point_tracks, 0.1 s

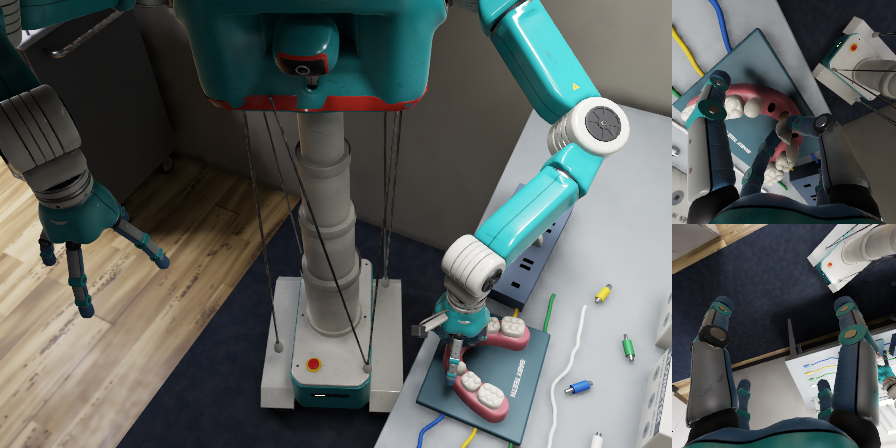R -289 45 740, 3 64 76, 100 2 -6, 126, tips 0 -73 123, 72 0 123, 0 72 123, -72 0 123. L 205 199 1011, 4 65 76, -97 -16 19, 11, tips 0 13 122, 75 0 122, 0 -12 122, -81 0 120. Base. Camera 988, -3 -65 -76
0: (67.8, 193.2, 0.648)
1: (47.7, 257.3, 0.744)
2: (161.3, 260.0, 0.735)
3: (0.000, -0.073, 0.123)
4: (0.072, 0.000, 0.123)
5: (0.000, 0.072, 0.123)
6: (-0.072, 0.000, 0.123)
10: (463.8, 300.4, 0.920)
11: (445.9, 337.3, 1.014)
12: (464.0, 340.9, 1.008)
13: (0.000, 0.013, 0.122)
14: (0.075, 0.000, 0.122)
15: (0.000, -0.012, 0.122)
16: (-0.081, 0.000, 0.120)
base: (0.000, 0.000, 0.000)

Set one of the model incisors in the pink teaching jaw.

0: (67.7, 193.1, 0.648)
1: (47.6, 257.3, 0.744)
2: (161.2, 260.0, 0.735)
10: (463.6, 302.3, 0.924)
11: (448.8, 339.5, 1.017)
12: (460.5, 341.8, 1.013)
13: (0.000, 0.005, 0.117)
14: (0.076, 0.000, 0.122)
15: (0.000, 0.000, 0.114)
16: (-0.085, 0.000, 0.117)
